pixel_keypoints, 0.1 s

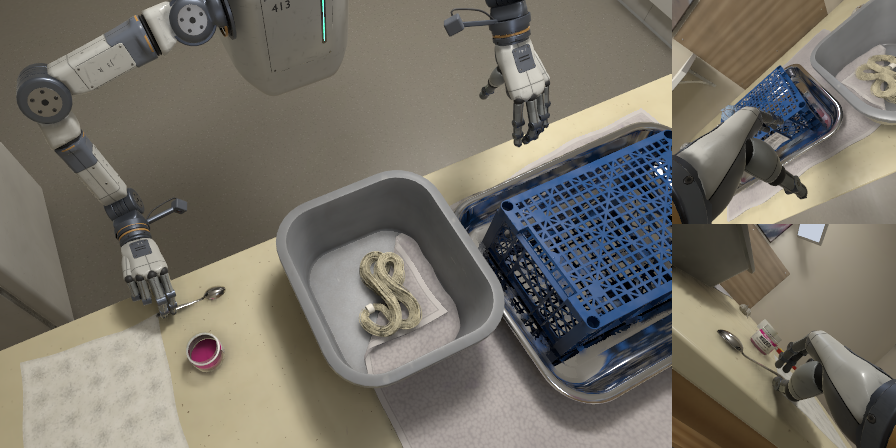R -323 159 1031, 20 95 23, 43 13 -90, 13, tips 16 33 124, 24 60 125, 6 61 125, -10 40 66, -22 39 60. L 299 -194 972, 1 49 87, -43 -79 45, 96, tips 15 12 123, 21 -106 124, 4 -106 125, -13 -107 122, -28 -104 102. Camera 997, -1 -49 -87

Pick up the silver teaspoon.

R314536501331621503333629498t500495501i500500500m500500501r500500501l500500500 L683264500
